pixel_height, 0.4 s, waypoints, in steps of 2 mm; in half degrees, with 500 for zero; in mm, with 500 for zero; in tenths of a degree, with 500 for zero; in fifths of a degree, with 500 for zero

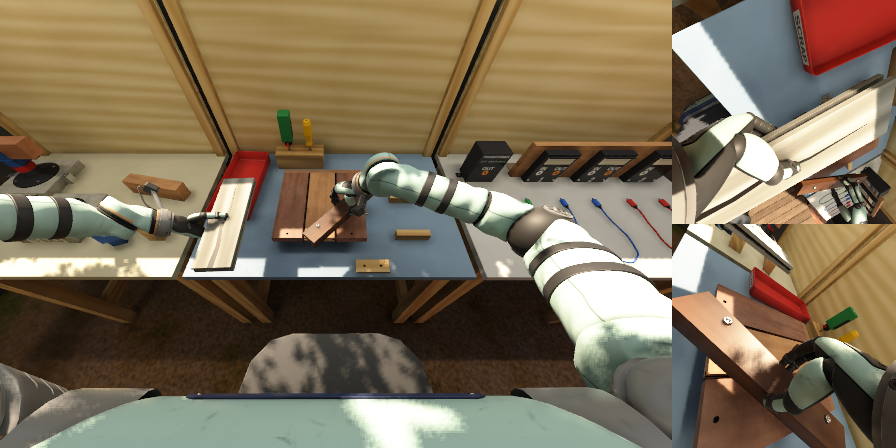R 22 501 415, 0 100 1, -73 0 69, 39, tips 12 14 105, 18 65 105, 3 66 105. L -284 467 346, 93 2 37, 0 -100 4, 15, tips 12 -26 104, 18 -53 105, 2 -54 106. Base. Head 0 52. Camera 1456, 0 82 58, 100 0 0

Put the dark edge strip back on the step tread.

R330216477500546500485t503531490i499478494m500489497 L225218495500500500485t504473488i499523490m501512495 B500500500 E501499
